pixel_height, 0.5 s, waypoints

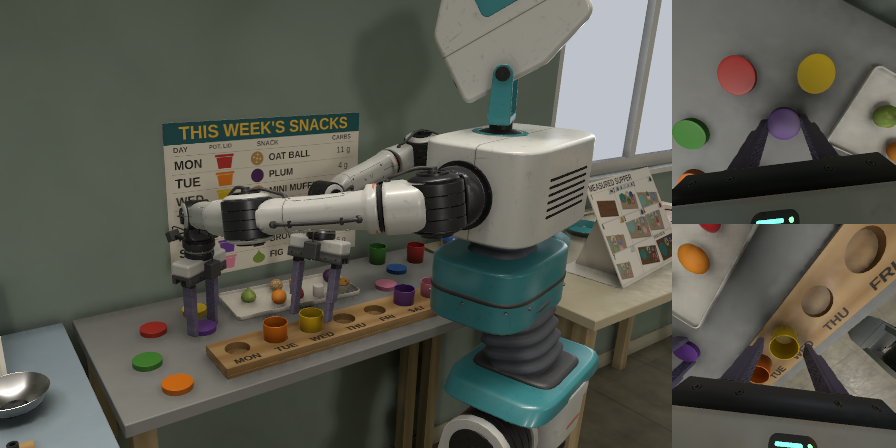R -42 571 1180, -11 97 -21, 89 0 -45, 72. L -286 619 1205, 0 100 0, 44 0 90, 58. Base. Camera 633, 1 30 95, 100 -2 0

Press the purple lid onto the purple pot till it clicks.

R336285109507516496500 L215302064499497498490
